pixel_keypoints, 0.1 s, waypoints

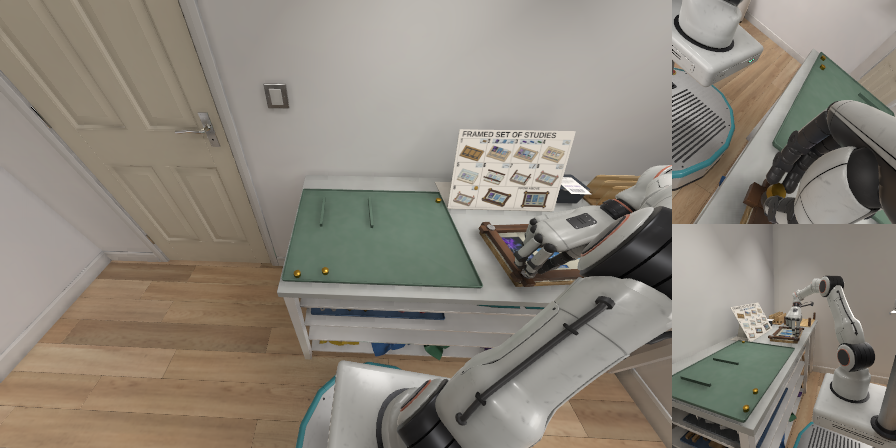R 549 122 617, 0 71 70, -100 0 0, 13, tips 21 48 177, 34 81 178, 9 83 178, -14 61 80, -31 59 72. Base. Camera 609, 0 -71 -71

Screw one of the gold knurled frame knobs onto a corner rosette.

R733516480704560483697560483t501508498i499497499m500495498r500499501l501499501 B500500500
